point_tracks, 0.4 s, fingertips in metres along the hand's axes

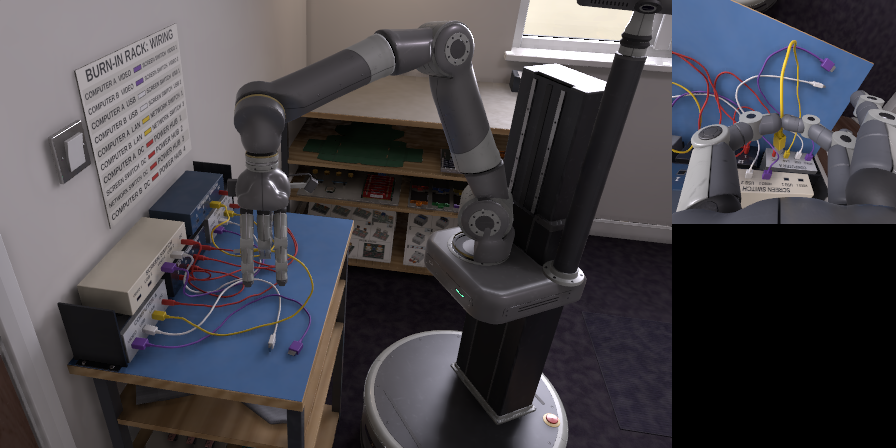R -138 55 1058, -2 91 41, 10 41 -90, 0, tips 0 -15 157, 30 95 176, 0 6 160, -30 95 176. Base. Camera 756, 3 -85 -52
0: (262.5, 194.0, 1.008)
1: (264.9, 248.5, 1.067)
2: (264.7, 253.2, 1.049)
3 thumb: (0.000, -0.015, 0.157)
4 index: (0.030, 0.095, 0.176)
5 middle: (0.000, 0.006, 0.160)
6 ring: (-0.030, 0.095, 0.176)
base: (0.000, 0.000, 0.000)

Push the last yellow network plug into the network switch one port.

0: (245.8, 210.3, 0.969)
1: (250.6, 265.9, 1.028)
2: (254.5, 270.4, 1.012)
3 thumb: (0.000, -0.010, 0.155)
4 index: (0.030, 0.096, 0.176)
5 middle: (0.000, -0.001, 0.155)
6 ring: (-0.030, 0.094, 0.176)
